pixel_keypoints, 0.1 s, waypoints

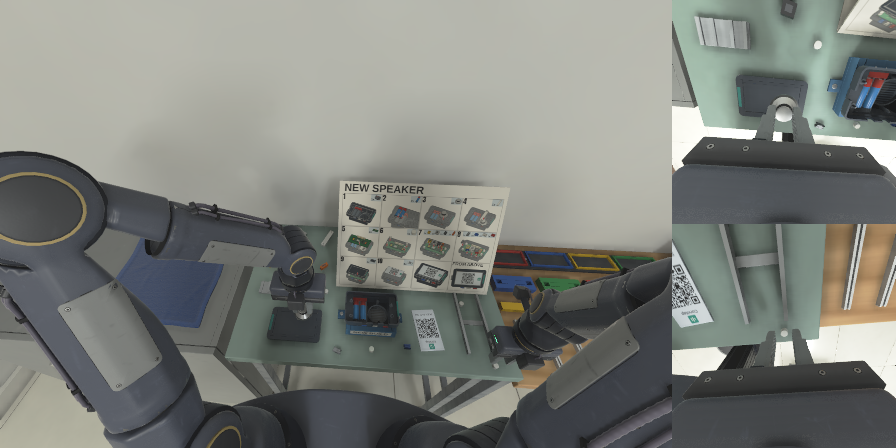R 372 302 611, 0 68 73, 100 5 -5, 23. L -79 198 645, -1 68 73, 100 6 -4, 23. Base. Camera 695, 0 -68 -73

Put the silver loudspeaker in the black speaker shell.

R691669499 L519574495524616496509614496 B501500500
